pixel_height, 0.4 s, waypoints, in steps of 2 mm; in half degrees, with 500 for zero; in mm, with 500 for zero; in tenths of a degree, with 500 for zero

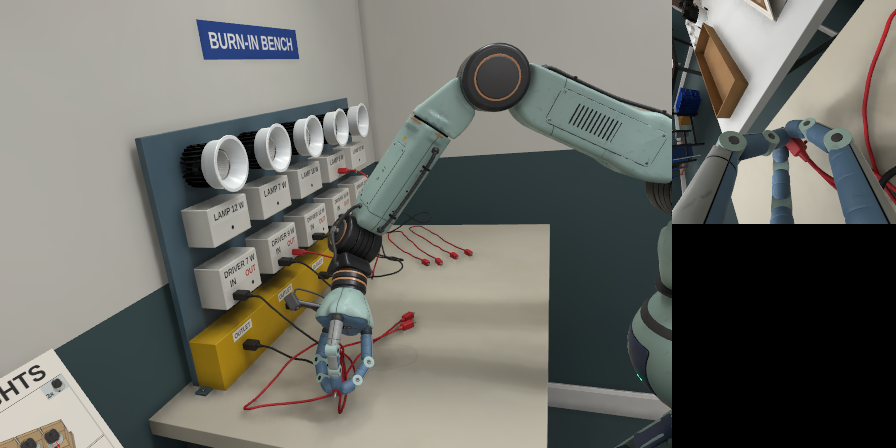R -54 431 648, -21 67 -71, 18 75 64, 2, tips 0 -2 141, 12 3 145, -12 2 145. Base. Camera 1298, -3 27 96, 99 13 0

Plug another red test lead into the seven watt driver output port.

R355410416497478500515t500512492i471487479m529488479 B500500500
